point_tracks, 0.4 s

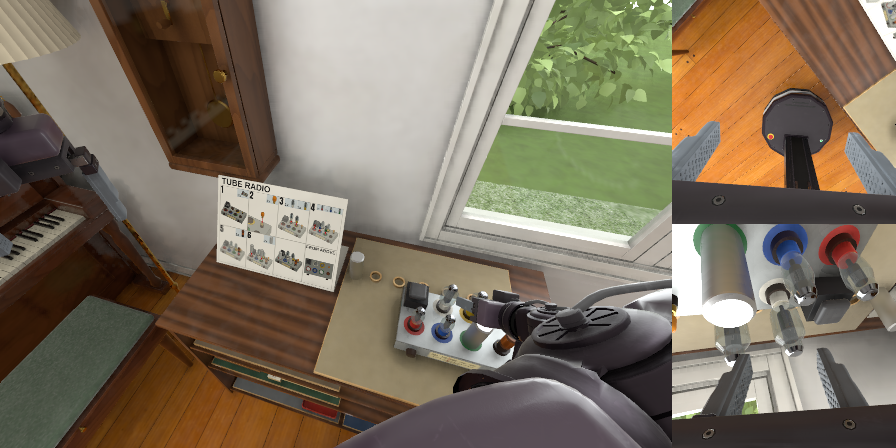R 317 183 650, -12 6 99, -98 -16 -11, 56. L -333 2 345, 0 70 72, 88 -34 34, 110. Base. Head -29 46. Camera 799, 0 -70 -72
0: (512.1, 317.3, 0.531)
1: (489.0, 305.2, 0.654)
2: (458.0, 300.9, 0.646)
10: (-30.7, 133.0, 0.259)
11: (120.9, 207.1, 0.367)
12: (-8.4, 244.3, 0.323)
base: (0.000, 0.000, 0.000)
head: (-0.500, 0.799)

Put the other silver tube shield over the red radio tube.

0: (470.4, 283.4, 0.571)
1: (453.9, 294.2, 0.685)
2: (428.7, 274.3, 0.688)
10: (-28.0, 132.4, 0.260)
11: (122.1, 206.5, 0.368)
12: (-6.6, 243.3, 0.324)
head: (-0.499, 0.799)
